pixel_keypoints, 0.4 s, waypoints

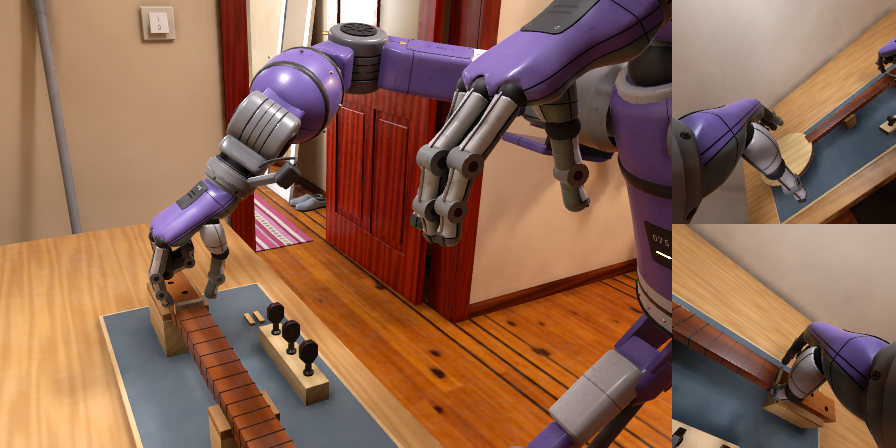R -181 84 727, -4 93 36, -89 13 -43, 23, tips 15 21 124, 15 73 125, 6 45 63, -10 43 55. L 112 -13 391, -1 93 36, 93 -12 34, 96, tips 15 12 123, 21 -106 124, 4 -106 125, -13 -107 122. Base. Camera 452, 1 -93 -36

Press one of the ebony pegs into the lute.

R374430464394574457363574477t500503500i500494500m500499511r500497511 L691183500 B500500500
